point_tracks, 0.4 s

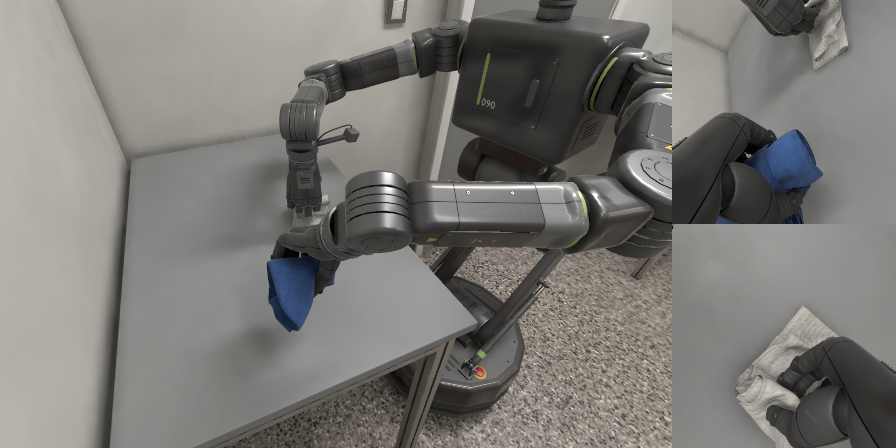R -58 -60 825, -6 18 98, 8 98 -17, 6, tips 18 39 123, 21 60 125, 4 58 125, -13 53 122, -28 55 109. L -46 96 530, -26 84 47, 49 54 -69, 16, tips 15 -32 124, 21 -63 125, 4 -63 125, -12 -58 122, -27 -60 110. Base. Camera 707, 0 -78 -62
0: (310.8, 184.1, 0.707)
1: (310.8, 193.4, 0.827)
2: (311.4, 203.5, 0.823)
3: (0.018, 0.039, 0.123)
4: (0.021, 0.060, 0.125)
5: (0.004, 0.058, 0.125)
6: (-0.013, 0.053, 0.122)
7: (-0.028, 0.055, 0.109)
10: (324.7, 219.1, 0.474)
11: (310.8, 291.6, 0.518)
12: (300.9, 276.5, 0.543)
13: (0.015, -0.032, 0.124)
14: (0.021, -0.063, 0.125)
15: (0.004, -0.063, 0.125)
16: (-0.012, -0.058, 0.122)
17: (-0.027, -0.060, 0.110)
base: (0.000, 0.000, 0.000)

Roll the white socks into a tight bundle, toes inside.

0: (316.4, 206.2, 0.706)
1: (312.5, 204.6, 0.825)
2: (313.3, 212.9, 0.825)
3: (0.017, 0.052, 0.118)
4: (0.020, 0.050, 0.122)
5: (0.004, 0.054, 0.123)
6: (-0.013, 0.055, 0.122)
7: (-0.028, 0.057, 0.109)
10: (325.4, 218.8, 0.473)
11: (311.2, 291.1, 0.518)
12: (301.6, 276.5, 0.542)
13: (0.015, -0.033, 0.124)
14: (0.021, -0.062, 0.125)
16: (-0.012, -0.059, 0.122)
